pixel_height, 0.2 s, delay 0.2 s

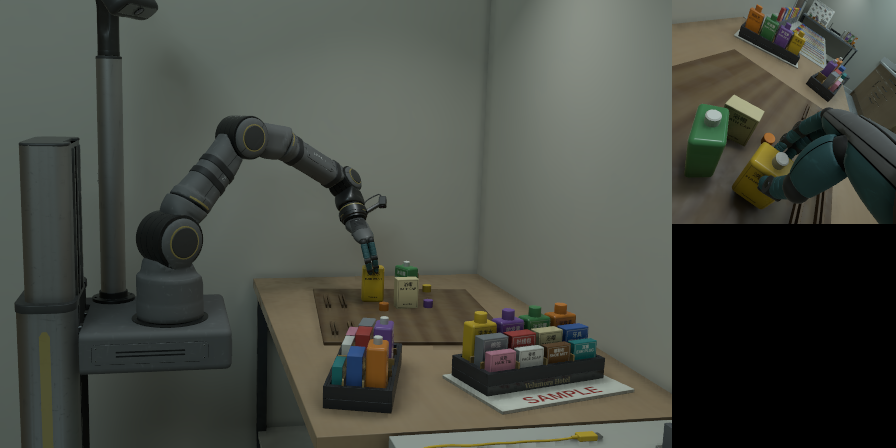R 92 384 1783, 27 96 -1, 5 -2 -100, 28, tips 13 18 104, 17 58 105, 3 58 105. Base. Camera 470, 0 16 99, 100 -2 0

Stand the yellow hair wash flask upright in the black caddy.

R372263093500500500484t501513497i500492498m500496499 B500500500
